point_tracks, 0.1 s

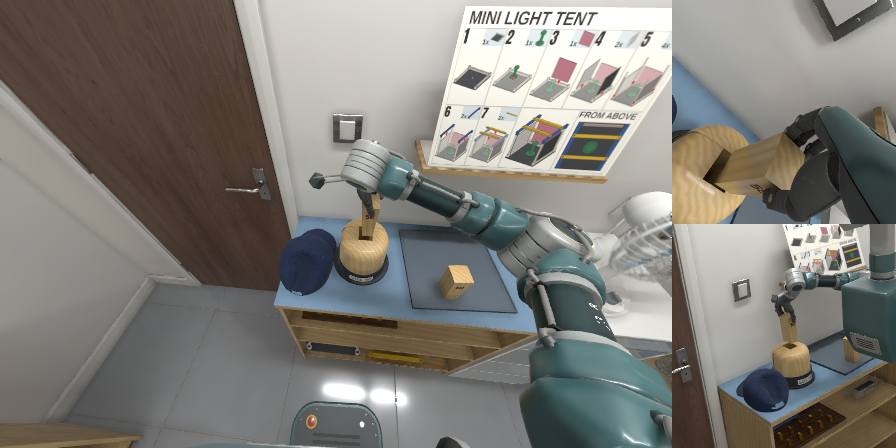R 95 -53 606, 26 64 72, 7 -76 65, 49, tips 14 16 124, 21 80 125, 5 80 125, -13 73 122, -28 75 109. Base. Camera 706, 0 -66 -75
0: (362.4, 167.0, 0.520)
1: (370.4, 212.8, 0.583)
2: (369.7, 194.9, 0.628)
3: (0.014, 0.016, 0.124)
4: (0.021, 0.080, 0.125)
5: (0.005, 0.080, 0.125)
6: (-0.013, 0.073, 0.122)
7: (-0.028, 0.075, 0.109)
base: (0.000, 0.000, 0.000)

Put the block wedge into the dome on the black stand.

0: (361.7, 170.2, 0.527)
1: (369.6, 213.1, 0.595)
2: (369.0, 199.1, 0.631)
3: (0.017, 0.057, 0.110)
4: (0.021, 0.054, 0.119)
5: (0.005, 0.065, 0.121)
6: (-0.012, 0.071, 0.121)
7: (-0.028, 0.074, 0.109)
